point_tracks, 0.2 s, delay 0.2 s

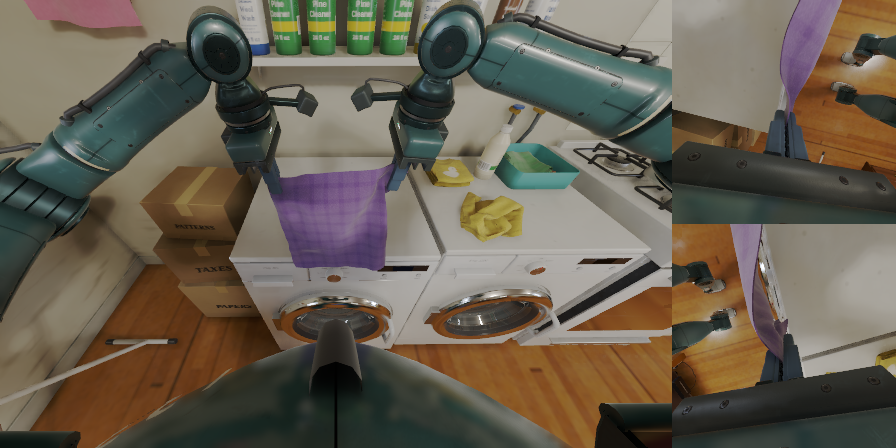R 105 -77 411, -10 59 80, 0 -80 60, 2. L -111 -71 414, 9 61 79, 0 79 -61, 2. Base. Head 0 45. Camera 1360, 0 -71 -71
0: (417.9, 117.5, 0.316)
1: (393.2, 185.1, 0.405)
2: (391.4, 176.9, 0.418)
10: (249.9, 122.0, 0.320)
11: (274.0, 188.7, 0.408)
12: (275.9, 180.5, 0.421)
base: (0.000, 0.000, 0.000)
head: (0.000, 0.784)

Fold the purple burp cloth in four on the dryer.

0: (417.9, 117.3, 0.316)
1: (393.1, 184.6, 0.405)
2: (391.5, 177.0, 0.417)
10: (249.9, 121.9, 0.320)
11: (274.1, 188.2, 0.408)
12: (275.9, 180.7, 0.420)
